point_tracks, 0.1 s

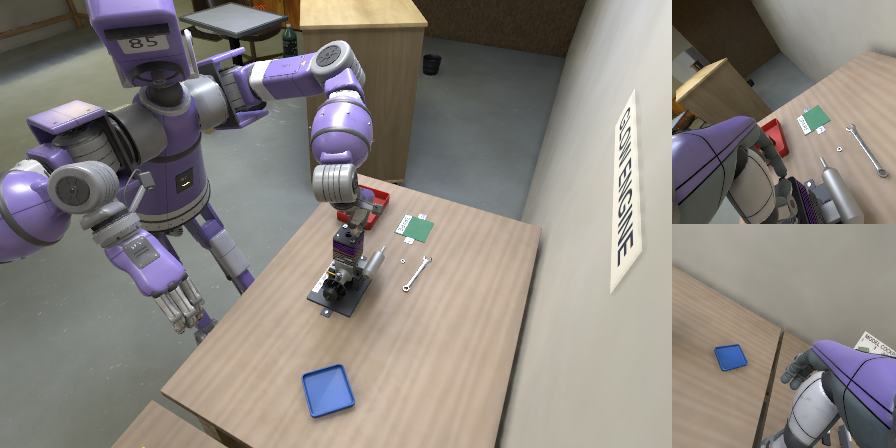R -256 127 654, 0 74 68, 78 42 -46, 69, tips 15 5 125, 21 89 125, 4 89 126, -12 89 122. L 55 11 914, 0 74 67, -39 62 -68, 1, tips 18 -34 107, 19 -55 108, 7 -45 62, -10 -44 55. Base. Camera 796, -1 -74 -68
0: (154.2, 250.3, 0.572)
1: (160.8, 288.1, 0.674)
2: (194.1, 315.9, 0.633)
3: (0.015, 0.005, 0.125)
4: (0.021, 0.089, 0.125)
5: (0.004, 0.089, 0.126)
6: (-0.012, 0.089, 0.122)
10: (361.4, 185.3, 0.833)
11: (357.7, 230.7, 0.907)
12: (360.9, 225.0, 0.921)
13: (0.018, -0.034, 0.107)
14: (0.019, -0.055, 0.108)
15: (0.007, -0.045, 0.062)
16: (-0.010, -0.044, 0.055)
base: (0.000, 0.000, 0.000)

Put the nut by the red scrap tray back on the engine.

0: (154.1, 250.8, 0.572)
1: (160.6, 288.3, 0.674)
2: (194.1, 316.3, 0.633)
6: (-0.012, 0.088, 0.122)
10: (361.5, 186.0, 0.835)
11: (357.7, 231.2, 0.909)
12: (360.9, 225.7, 0.923)
13: (0.018, -0.041, 0.104)
14: (0.020, -0.049, 0.105)
